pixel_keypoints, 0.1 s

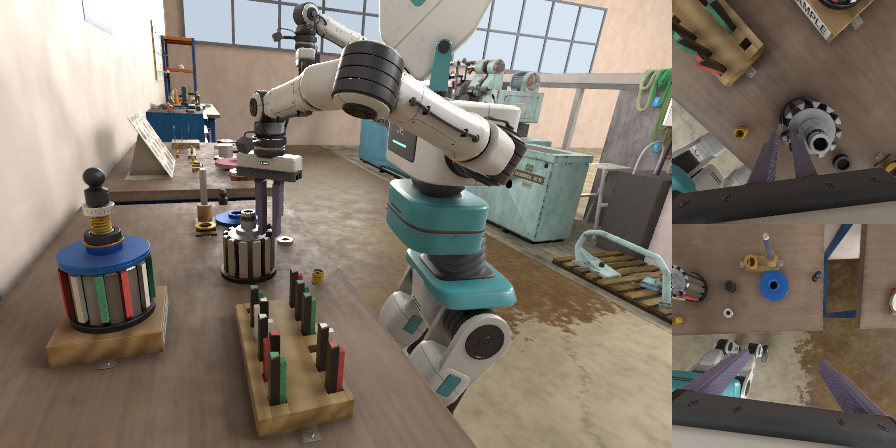R -102 -364 1213, -6 94 33, -15 -34 93, 128. L -146 12 855, -6 94 34, -96 -14 23, 22. Base. Camera 419, 6 -94 -33

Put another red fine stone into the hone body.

L433421496424499497443504496 B500500500
